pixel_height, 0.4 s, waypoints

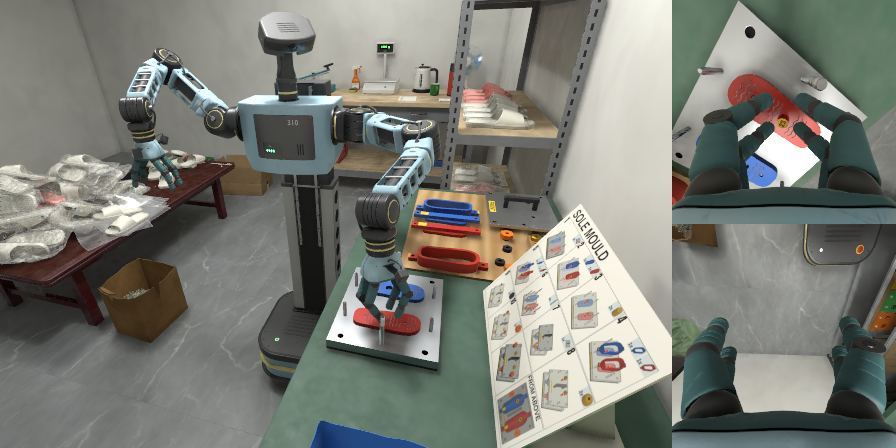R -566 406 1041, 0 100 0, 97 0 -23, 112, tips 19 -66 131, 19 66 131, -19 66 131, -19 -66 131. L 88 528 581, 8 98 -19, -93 0 -36, 22, tips 19 19 131, 19 -19 131, -19 -19 131, -19 19 131. Base. Camera 603, -1 48 88, 100 3 0

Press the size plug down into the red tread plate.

R156182197500500500500 L384312070500500500484t500491500i500508500m500508500r500492500 B500500500
